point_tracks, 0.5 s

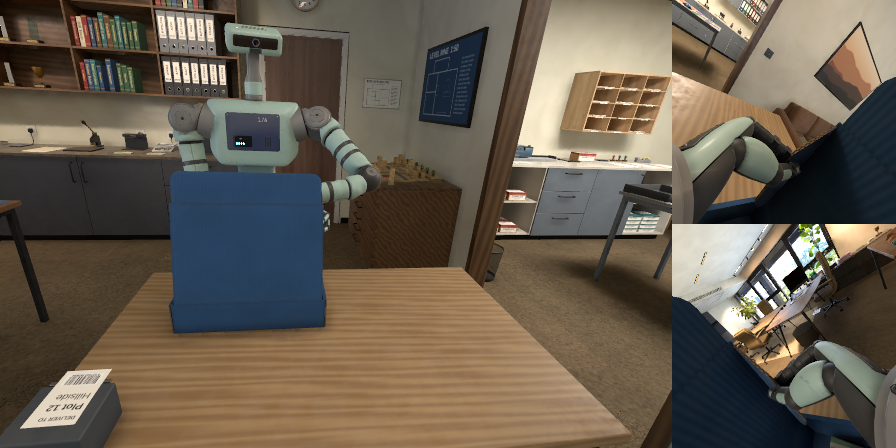R -382 7 828, 27 49 -83, -96 19 -20, 1, tips 13 30 104, 17 44 106, 4 45 106. L -51 8 866, -2 48 -88, -98 -19 -8, 0, tips 13 -30 104, 18 -42 106, 4 -44 106. Base. Camera 566, 5 -94 -35
0: (191.6, 205.1, 0.928)
1: (191.2, 224.9, 0.830)
2: (182.5, 226.5, 0.826)
3: (0.013, 0.030, 0.104)
4: (0.017, 0.044, 0.106)
5: (0.004, 0.045, 0.106)
10: (318.9, 206.7, 0.971)
11: (312.2, 225.3, 0.865)
12: (319.6, 226.7, 0.867)
13: (0.013, -0.030, 0.104)
14: (0.018, -0.042, 0.106)
15: (0.004, -0.044, 0.106)
base: (0.000, 0.000, 0.000)

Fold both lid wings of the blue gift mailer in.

0: (189.3, 206.9, 0.940)
1: (193.8, 227.1, 0.848)
2: (185.8, 229.1, 0.843)
3: (0.014, 0.044, 0.099)
4: (0.016, 0.031, 0.101)
5: (0.004, 0.042, 0.104)
10: (320.6, 207.0, 0.982)
11: (309.7, 226.1, 0.879)
12: (316.7, 227.9, 0.879)
13: (0.016, -0.043, 0.099)
14: (0.016, -0.029, 0.100)
15: (0.004, -0.035, 0.102)
